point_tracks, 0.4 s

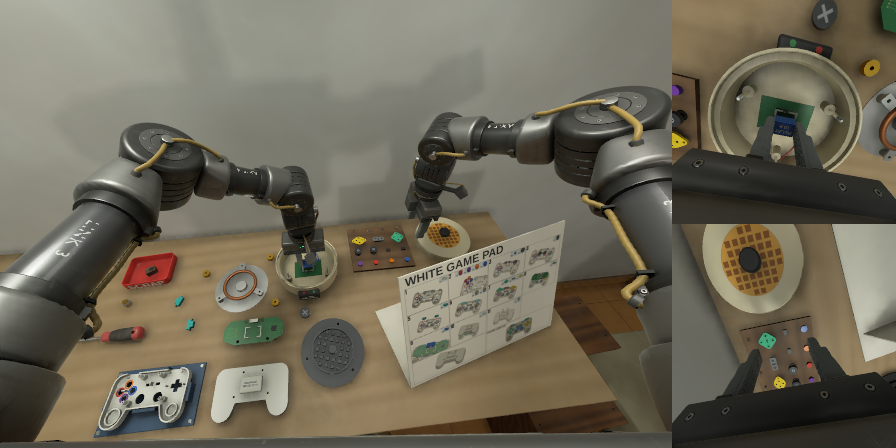R 233 1 741, 2 65 76, 12 75 -65, 64. L -86 111 758, 2 66 75, -99 10 -6, 27. Base. Camera 699, -2 -65 -76
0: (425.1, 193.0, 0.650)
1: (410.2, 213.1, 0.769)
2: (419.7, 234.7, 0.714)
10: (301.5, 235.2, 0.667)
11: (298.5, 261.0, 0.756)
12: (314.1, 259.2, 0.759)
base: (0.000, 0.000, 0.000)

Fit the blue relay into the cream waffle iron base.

0: (425.2, 193.0, 0.651)
1: (410.4, 213.2, 0.769)
2: (419.8, 234.8, 0.714)
10: (298.0, 240.5, 0.662)
11: (302.8, 261.7, 0.760)
12: (309.4, 260.7, 0.760)
